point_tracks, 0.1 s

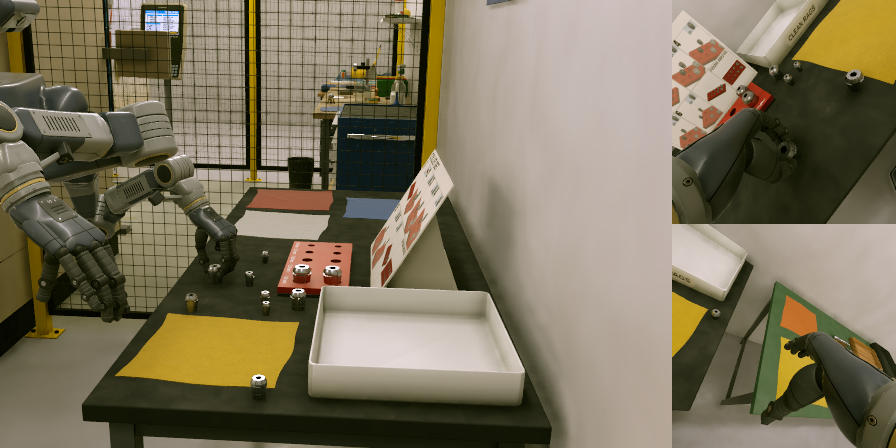R -323 96 887, -2 96 27, 94 11 -32, 96, tips 15 -12 123, 21 106 124, 4 106 125, -13 107 122, -28 104 102. L -266 100 1545, -2 96 27, -91 -13 39, 24, tips 15 -26 124, 24 -66 126, 6 -64 125, -10 -40 59, -21 -39 54. Base. Camera 554, 2 -96 -27
0: (73.0, 207.2, 0.855)
1: (43.5, 292.4, 0.906)
2: (118.9, 305.6, 0.868)
3: (0.015, -0.012, 0.123)
4: (0.021, 0.106, 0.124)
5: (0.004, 0.106, 0.125)
6: (-0.013, 0.107, 0.122)
7: (-0.028, 0.104, 0.102)
10: (213.4, 215.8, 1.512)
11: (206.4, 266.6, 1.554)
12: (222.9, 269.8, 1.536)
13: (0.015, -0.026, 0.124)
14: (0.024, -0.066, 0.126)
15: (0.006, -0.064, 0.125)
16: (-0.010, -0.040, 0.059)
17: (-0.021, -0.039, 0.054)
base: (0.000, 0.000, 0.000)

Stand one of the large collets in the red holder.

0: (72.8, 207.2, 0.855)
1: (43.3, 292.5, 0.905)
2: (118.8, 305.7, 0.868)
10: (213.2, 208.9, 1.508)
11: (209.0, 260.5, 1.547)
12: (220.0, 262.6, 1.535)
13: (0.017, -0.041, 0.120)
14: (0.023, -0.057, 0.123)
15: (0.006, -0.056, 0.122)
16: (-0.010, -0.041, 0.057)
17: (-0.021, -0.040, 0.052)
